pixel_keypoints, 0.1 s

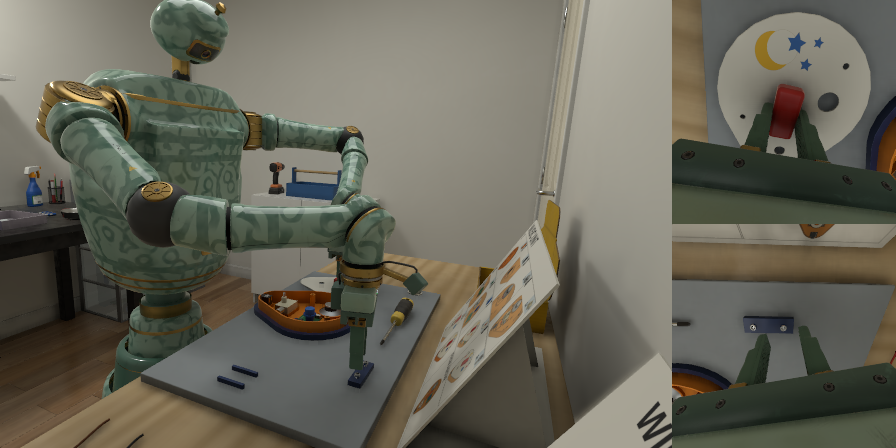R 35 207 628, -4 98 19, -17 18 -97, 35. L 21 153 1056, -4 98 19, -40 16 -90, 27. Base. Camera 1150, 4 -98 -19

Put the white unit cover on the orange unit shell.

L509511496505578508508574485 B500500500
